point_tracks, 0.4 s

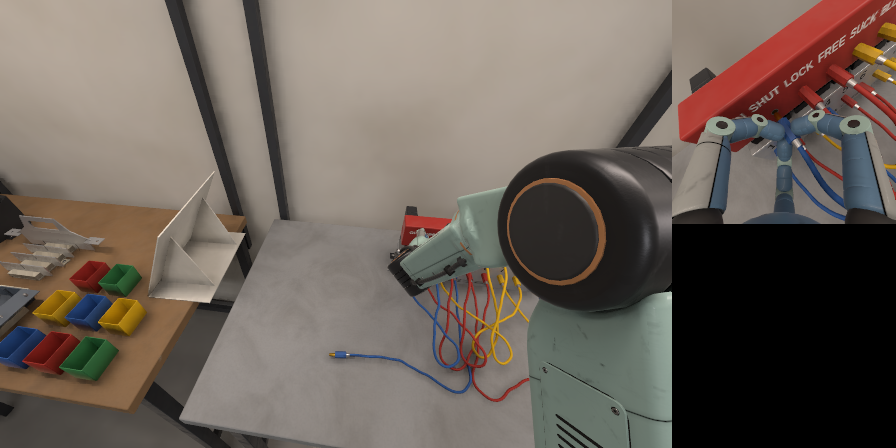R 257 67 742, 44 -8 89, 34 94 -8, 11, tips 0 -8 128, 14 9 131, -13 8 132. Base. Camera 1565, 0 -75 -66
0: (423.1, 256.3, 0.635)
1: (427.7, 242.5, 0.743)
2: (431.9, 253.3, 0.741)
3: (0.000, -0.008, 0.128)
4: (0.014, 0.009, 0.131)
5: (-0.013, 0.008, 0.132)
base: (0.000, 0.000, 0.000)

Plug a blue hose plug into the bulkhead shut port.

0: (427.8, 262.6, 0.635)
1: (429.0, 242.0, 0.742)
2: (431.8, 248.6, 0.744)
3: (0.000, -0.005, 0.127)
4: (-0.006, -0.001, 0.115)
5: (0.007, 0.000, 0.116)
